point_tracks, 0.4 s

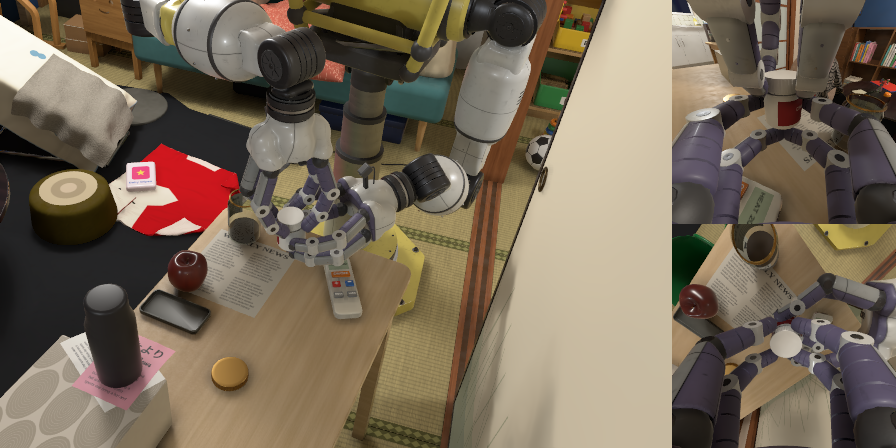R -93 -15 1264, -6 76 64, 90 -23 36, 21, tips 30 -23 233, 29 24 233, -29 27 233, -29 -23 234. L -89 33 1315, -86 40 -32, -51 -59 62, 47, tips 30 34 234, 29 -38 236, -29 -10 226, -29 11 226. Camera 986, 9 -75 -65
0: (288.8, 165.7, 1.187)
1: (278.2, 217.9, 1.257)
2: (297.6, 213.1, 1.271)
3: (0.030, -0.023, 0.233)
4: (0.029, 0.024, 0.233)
5: (-0.029, 0.027, 0.233)
6: (-0.029, -0.023, 0.234)
10: (341.6, 215.9, 1.353)
11: (284.2, 229.4, 1.336)
12: (299.5, 249.3, 1.294)
13: (0.030, 0.034, 0.234)
14: (0.029, -0.038, 0.236)
15: (-0.029, -0.010, 0.226)
16: (-0.029, 0.011, 0.226)

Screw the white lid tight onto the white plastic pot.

0: (288.7, 165.6, 1.187)
1: (265.0, 220.8, 1.247)
2: (309.7, 210.2, 1.281)
3: (0.030, -0.047, 0.235)
4: (0.029, 0.050, 0.235)
5: (-0.029, 0.049, 0.235)
6: (-0.029, -0.048, 0.235)
10: (341.4, 215.3, 1.354)
11: (285.8, 231.2, 1.331)
12: (297.9, 246.6, 1.299)
13: (0.030, 0.009, 0.225)
14: (0.030, 0.005, 0.219)
15: (-0.029, 0.003, 0.221)
16: (-0.029, -0.002, 0.221)
